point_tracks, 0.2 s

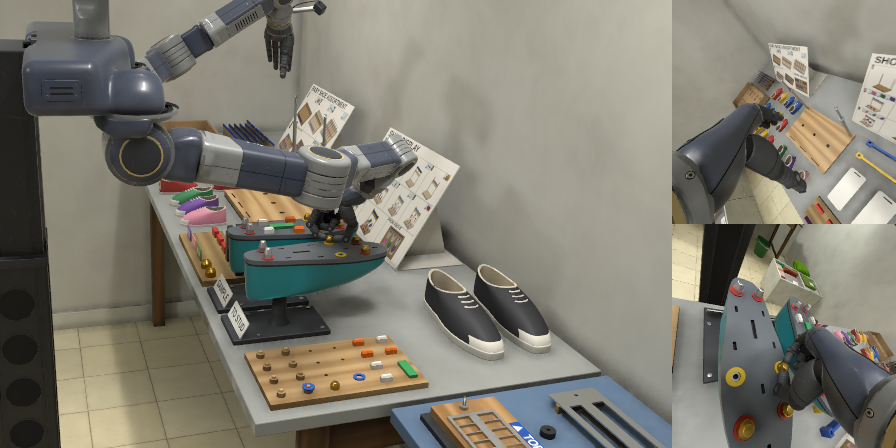R -14 39 1685, -11 93 35, -95 -20 24, 5, tips 17 32 106, 18 60 108, 7 44 72, -10 41 64, -21 39 58. L -133 -399 2076, -6 94 33, -1 33 -94, 96, tips 15 12 123, 21 -106 124, 4 -106 125, -13 -107 122, -28 -104 102. Base. Camera 753, 6 -94 -33
0: (334.3, 187.7, 1.644)
1: (333.8, 242.8, 1.682)
2: (322.7, 240.4, 1.688)
3: (0.017, 0.032, 0.106)
4: (0.018, 0.060, 0.108)
5: (0.007, 0.044, 0.072)
6: (-0.010, 0.041, 0.064)
7: (-0.021, 0.039, 0.058)
10: (285.4, 22.0, 2.037)
11: (281.9, 72.8, 2.021)
12: (285.2, 66.2, 2.131)
13: (0.015, 0.012, 0.123)
14: (0.021, -0.106, 0.124)
15: (0.004, -0.106, 0.125)
16: (-0.013, -0.107, 0.122)
17: (-0.028, -0.104, 0.102)
base: (0.000, 0.000, 0.000)

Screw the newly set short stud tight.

0: (334.3, 187.8, 1.642)
1: (332.9, 242.8, 1.680)
2: (324.9, 240.2, 1.689)
3: (0.019, 0.040, 0.102)
4: (0.020, 0.051, 0.103)
5: (0.007, 0.044, 0.069)
6: (-0.010, 0.041, 0.061)
7: (-0.021, 0.039, 0.056)
10: (285.4, 21.9, 2.036)
11: (281.8, 72.7, 2.021)
12: (285.2, 66.1, 2.130)
